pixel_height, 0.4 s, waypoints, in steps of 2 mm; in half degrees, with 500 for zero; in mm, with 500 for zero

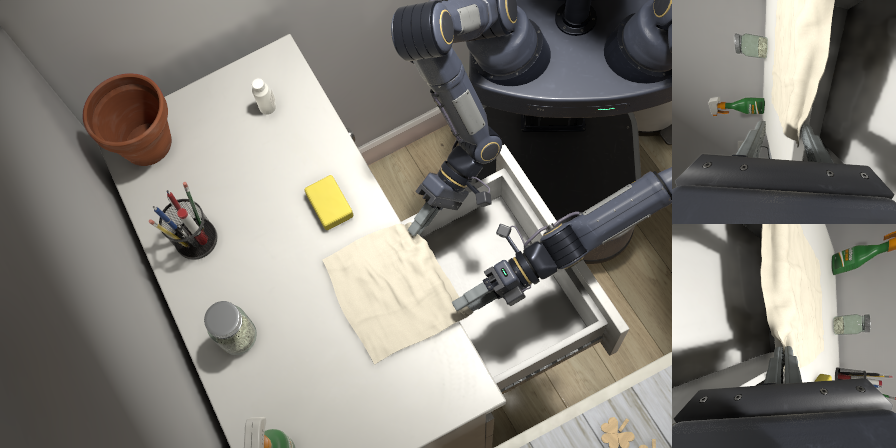R -85 1732 718, -62 51 -59, -47 -85 -24, 2. L 2 1714 542, -87 26 -42, 23 97 12, 51. Camera 2643, -13 91 39, 99 14 0

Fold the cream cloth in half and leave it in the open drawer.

R415228456500500500498 L463307460499500500449
